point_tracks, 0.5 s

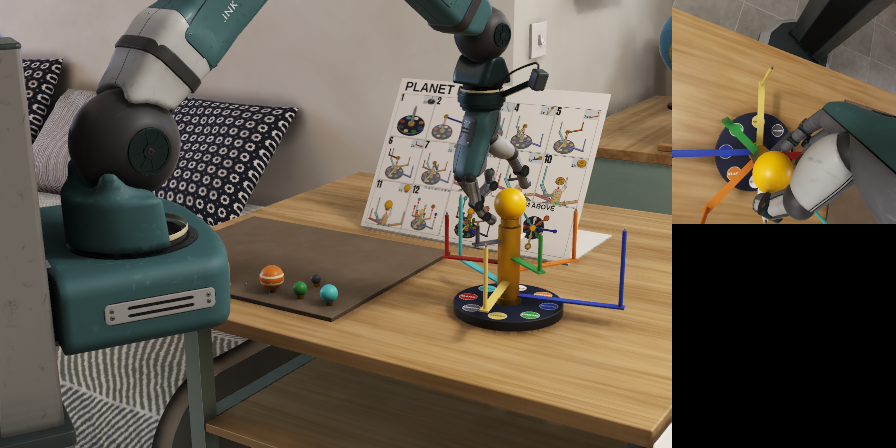R 242 -36 1424, 56 67 48, -69 70 -17, 37, tips 15 11 124, 15 83 126, 6 43 74. Base. Camera 1372, -3 -96 -29
0: (463.1, 137.7, 1.366)
1: (518.5, 184.0, 1.429)
2: (491.8, 211.9, 1.419)
3: (0.015, 0.011, 0.124)
4: (0.015, 0.083, 0.126)
5: (0.006, 0.043, 0.074)
base: (0.000, 0.000, 0.000)

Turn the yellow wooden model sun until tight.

0: (463.1, 137.8, 1.366)
1: (516.6, 186.1, 1.428)
2: (493.4, 210.2, 1.420)
3: (0.015, 0.016, 0.125)
4: (0.015, 0.079, 0.126)
